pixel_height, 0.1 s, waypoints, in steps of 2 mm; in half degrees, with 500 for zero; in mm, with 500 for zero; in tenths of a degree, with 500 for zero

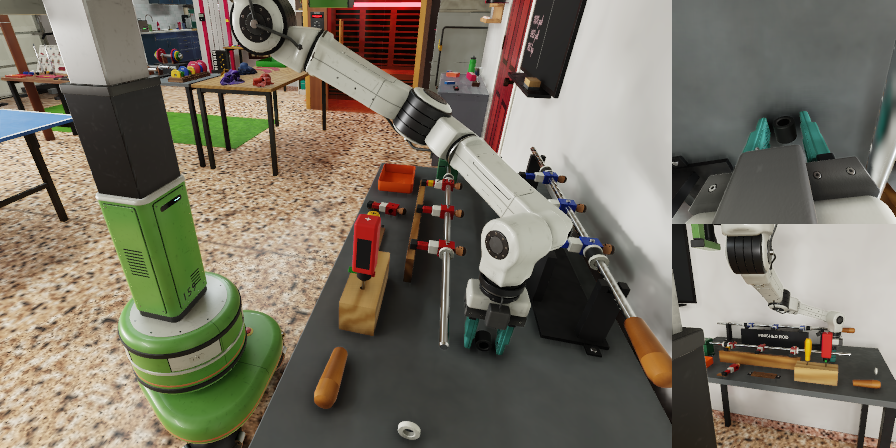R 275 529 479, 0 100 0, -96 0 26, 44. Base. Camera 1366, 0 50 86, 100 0 0

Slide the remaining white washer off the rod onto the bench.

R486327434499500500506 B500500500
